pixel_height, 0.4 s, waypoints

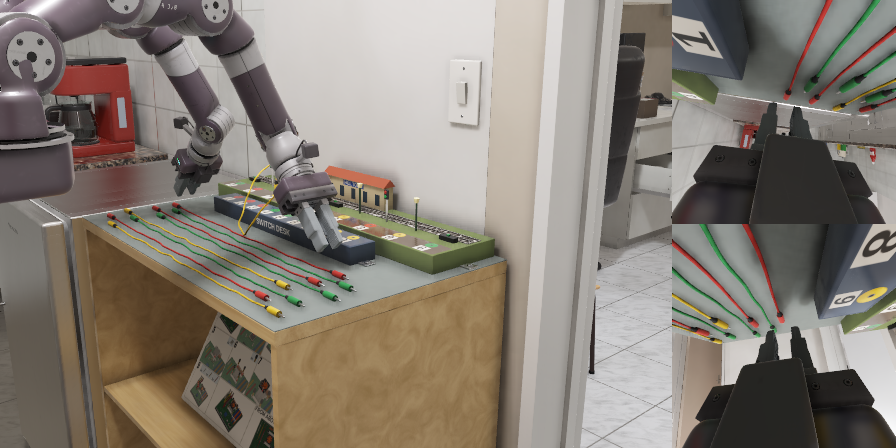R -17 352 1152, 41 74 -53, 79 0 61, 21. L -350 354 1586, -44 72 54, -78 -1 -62, 21. Base. Camera 408, 0 27 96, 100 1 0

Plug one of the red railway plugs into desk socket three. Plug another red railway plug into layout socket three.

R336266016496501496500 L179201016503501502500 B500500500
